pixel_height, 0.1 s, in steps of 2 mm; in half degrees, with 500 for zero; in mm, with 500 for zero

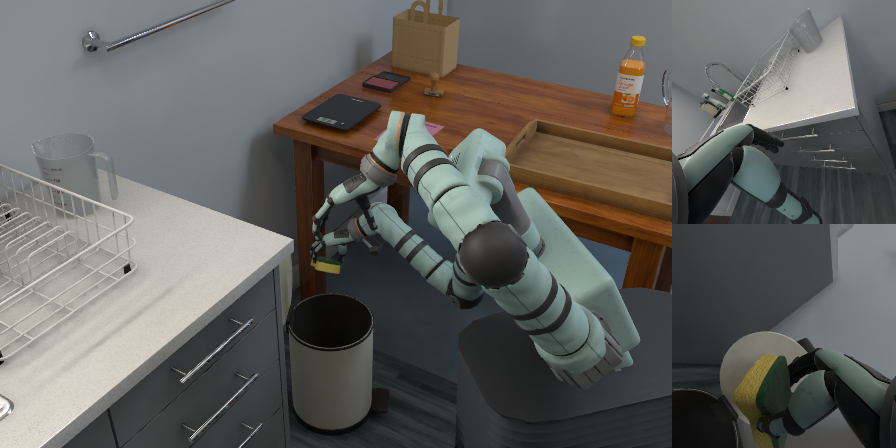R -41 1187 1645, -31 95 9, -95 -31 -1, 45, tips 12 8 105, 18 66 106, 4 66 106. L 10 726 1101, 0 100 0, 98 0 21, 81, tips 13 10 103, 18 -89 104, 3 -90 105. Camera 1747, -1 54 84, 100 1 0

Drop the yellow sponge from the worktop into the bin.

R327274255496510492483t501511499i500494499m500497499 L345228511
